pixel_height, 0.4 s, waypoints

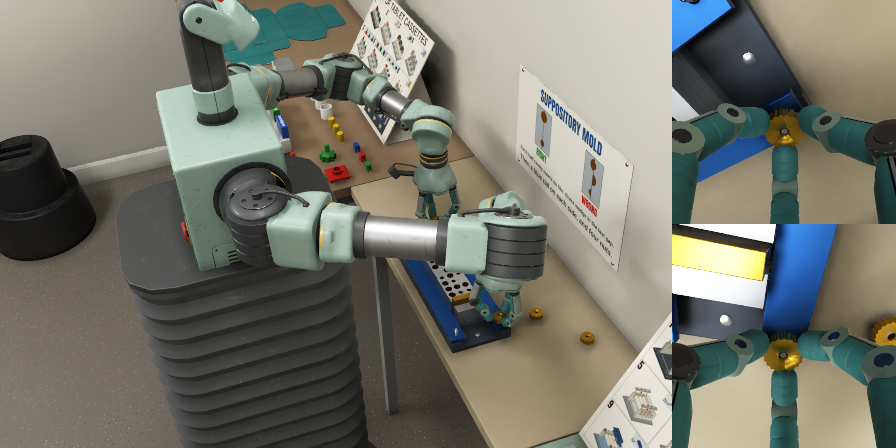R 208 1113 1121, 0 100 0, 100 0 -6, 21, tips 0 -19 147, 15 10 147, -15 9 146. L 115 1114 1439, 0 100 0, -25 0 97, 20, tips 0 19 147, 15 -10 146, -15 -8 146. Base. Camera 1164, -6 61 79, 100 10 0

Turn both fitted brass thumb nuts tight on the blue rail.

R500313051500630500485t500509496i489493494m509494495 L435217050500630500485t500490496i492509496m509505495 B500500500
